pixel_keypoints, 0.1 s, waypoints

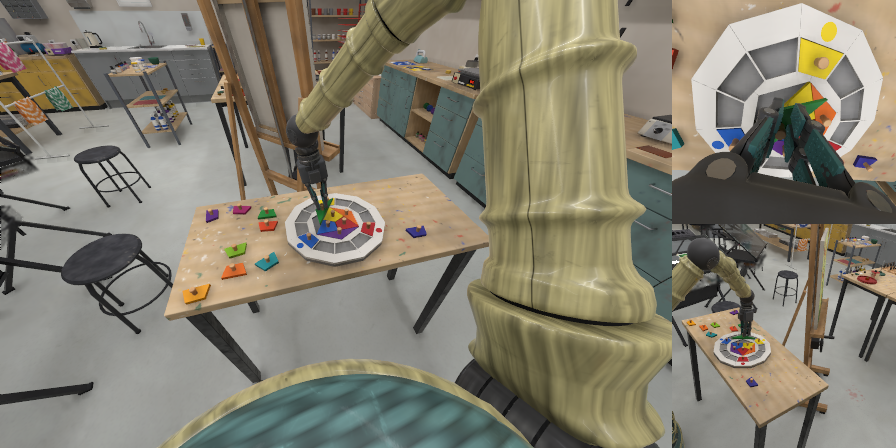R -52 -77 750, 16 75 64, 96 -27 8, 13. Base. Head -21 43. Camera 1348, 0 -73 -68

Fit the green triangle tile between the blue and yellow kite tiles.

R472427526478474524483471523 B500500500 E501500
